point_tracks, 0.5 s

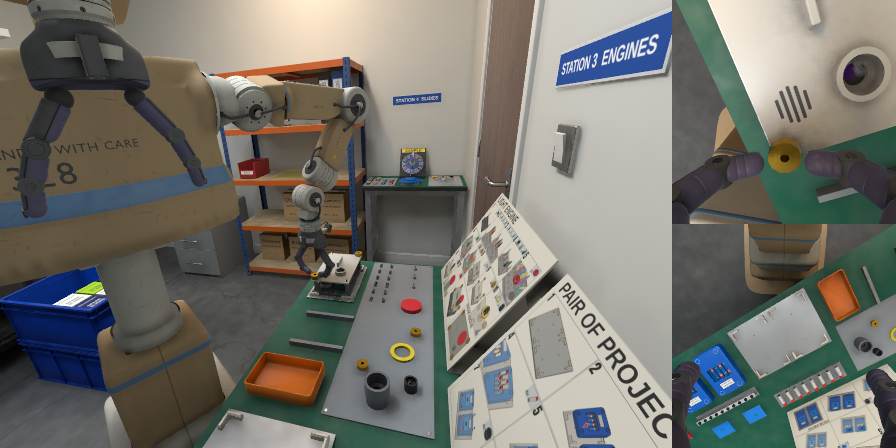R -223 -40 325, 6 94 34, 75 -27 60, 126, tips 0 -74 146, 0 74 147. L -61 151 891, 5 94 34, 83 15 -54, 28, tips 0 23 130, 0 -22 131. Base. Camera 1287, -7 -94 -34
0: (87.5, 59.7, 0.284)
1: (33.7, 201.4, 0.281)
2: (196.2, 173.9, 0.369)
3: (0.000, -0.074, 0.146)
4: (0.000, 0.074, 0.147)
10: (310.6, 236.7, 0.850)
11: (320.5, 276.7, 0.878)
12: (307.6, 272.8, 0.904)
13: (0.000, 0.023, 0.130)
14: (0.000, -0.022, 0.131)
base: (0.000, 0.000, 0.000)

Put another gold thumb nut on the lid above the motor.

0: (87.3, 59.7, 0.284)
1: (33.4, 201.4, 0.281)
2: (196.0, 173.9, 0.369)
10: (313.4, 235.1, 0.841)
11: (324.2, 275.3, 0.869)
12: (309.7, 271.5, 0.895)
13: (0.000, 0.024, 0.130)
14: (0.000, -0.024, 0.130)
